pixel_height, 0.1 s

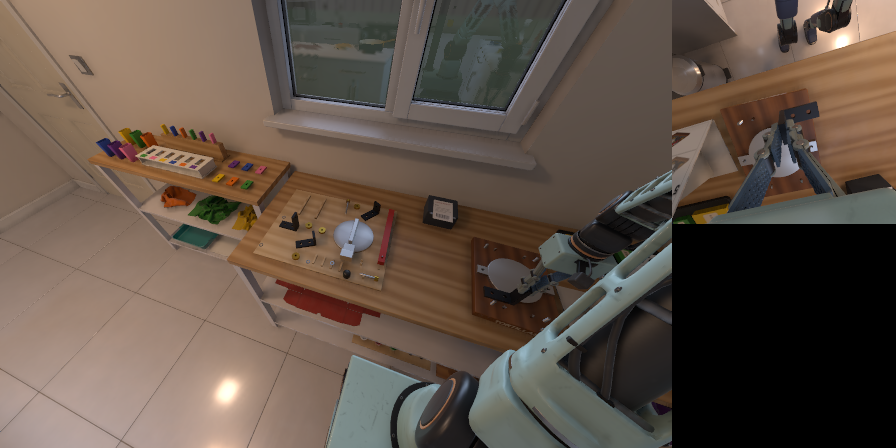R 516 562 269, -1 100 0, -94 -1 34, 9. Base. Camera 730, 0 75 66, 100 0 0

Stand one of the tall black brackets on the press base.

R536291160500502499491 B500500500
